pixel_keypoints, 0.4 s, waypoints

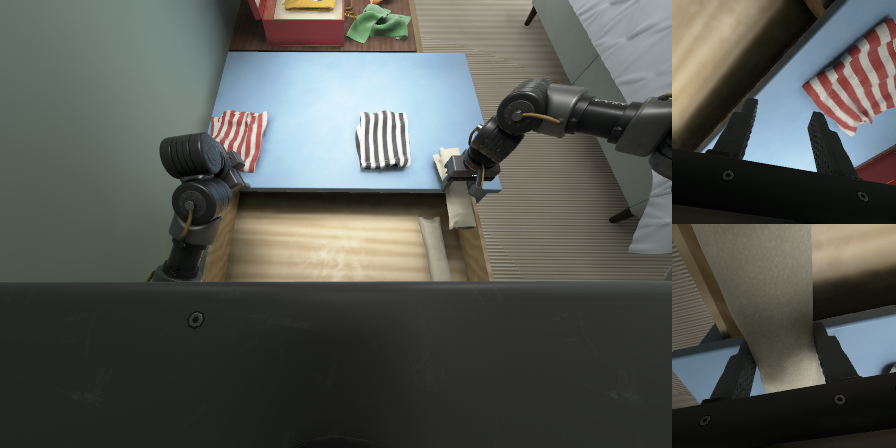R 329 -102 757, 0 34 94, -100 0 0, 51. L -241 -119 682, 4 -1 100, -51 -86 1, 50. Base. Head 0 66. Camera 1488, 0 -41 -91

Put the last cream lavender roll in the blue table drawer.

R628438464620469470597469470 L380413500 B500500500
